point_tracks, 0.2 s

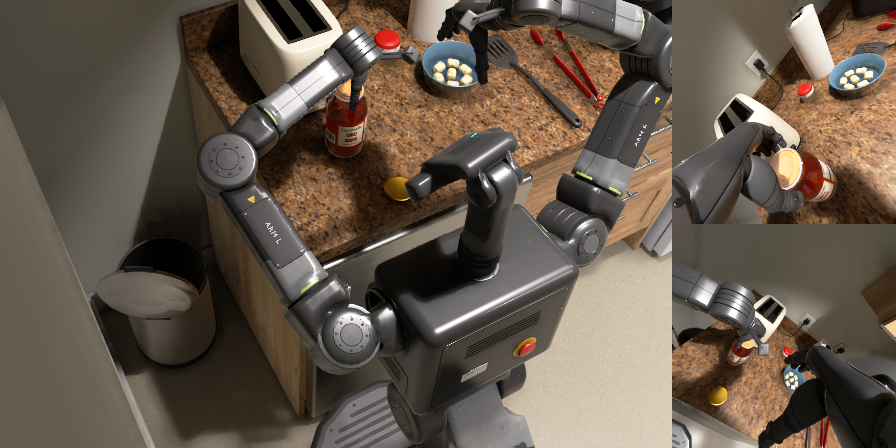R 215 -285 1336, -5 58 82, -48 -73 49, 96, tips 15 -12 123, 21 106 124, 4 106 125, -13 107 122, -28 104 102. L 31 -267 1565, -5 57 82, 8 82 -57, 67, tips 15 -6 125, 21 -88 125, 4 -89 126, -13 -89 121, -28 -90 109. Camera 2217, 5 -57 -82
0: (475.9, -3.4, 1.238)
1: (481.6, 76.1, 1.308)
2: (443.5, 33.1, 1.365)
3: (0.015, -0.012, 0.123)
4: (0.021, 0.106, 0.124)
5: (0.004, 0.106, 0.125)
6: (-0.013, 0.107, 0.122)
7: (-0.028, 0.104, 0.102)
10: (354.9, 42.1, 1.467)
11: (352.5, 104.4, 1.540)
12: (348.5, 72.4, 1.590)
13: (0.015, -0.006, 0.125)
14: (0.021, -0.088, 0.125)
15: (0.004, -0.089, 0.126)
16: (-0.013, -0.089, 0.121)
17: (-0.028, -0.090, 0.109)

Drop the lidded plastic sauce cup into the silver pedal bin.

0: (475.9, -3.3, 1.238)
1: (481.6, 76.2, 1.308)
2: (443.5, 33.1, 1.364)
10: (354.8, 42.5, 1.468)
11: (352.3, 104.1, 1.543)
12: (348.5, 73.3, 1.591)
13: (0.015, -0.008, 0.125)
14: (0.021, -0.085, 0.125)
15: (0.004, -0.085, 0.126)
16: (-0.013, -0.085, 0.121)
17: (-0.028, -0.088, 0.109)
